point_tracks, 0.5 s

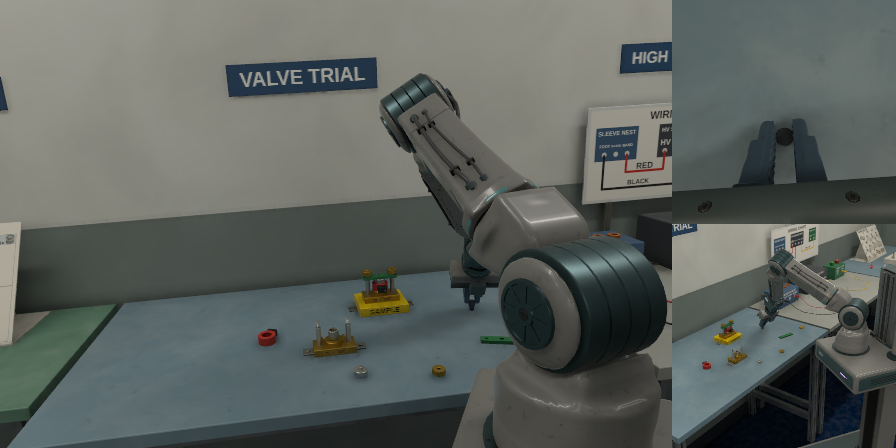R 326 176 1120, 12 67 73, 99 -3 -14, 14. Base. Camera 489, -6 -97 -24
0: (475.8, 266.5, 1.032)
1: (463.7, 296.5, 1.123)
2: (478.1, 296.4, 1.118)
base: (0.000, 0.000, 0.000)

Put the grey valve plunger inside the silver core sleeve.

0: (469.9, 250.0, 1.015)
1: (459.4, 281.8, 1.105)
2: (471.3, 281.7, 1.101)
